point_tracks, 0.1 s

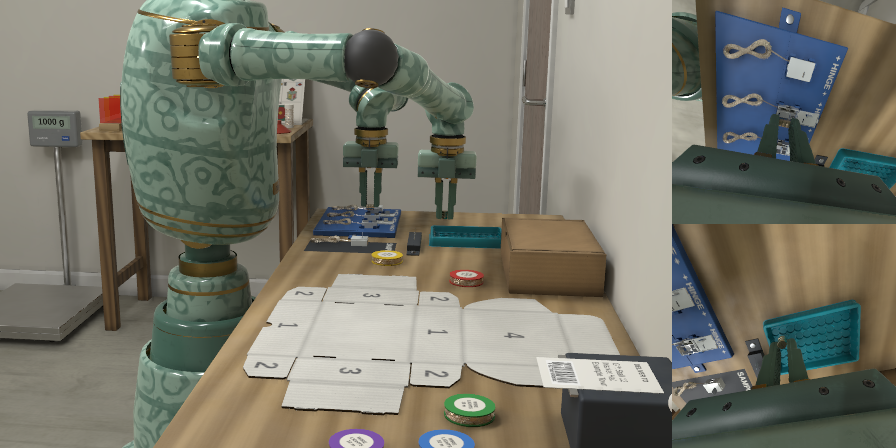R 215 -23 1688, -1 97 24, 99 4 -12, 11. L 72 -49 1789, 0 97 23, 99 3 -13, 15. Base. Camera 1252, 0 -97 -24
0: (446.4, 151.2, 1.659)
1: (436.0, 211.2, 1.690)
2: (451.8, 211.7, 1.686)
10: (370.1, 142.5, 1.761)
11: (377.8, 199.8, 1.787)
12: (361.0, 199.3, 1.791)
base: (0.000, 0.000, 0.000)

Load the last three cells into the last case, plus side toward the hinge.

0: (440.4, 140.3, 1.638)
1: (430.9, 201.2, 1.669)
2: (445.3, 201.8, 1.665)
10: (370.4, 144.5, 1.762)
11: (376.8, 201.7, 1.788)
12: (362.6, 201.3, 1.792)
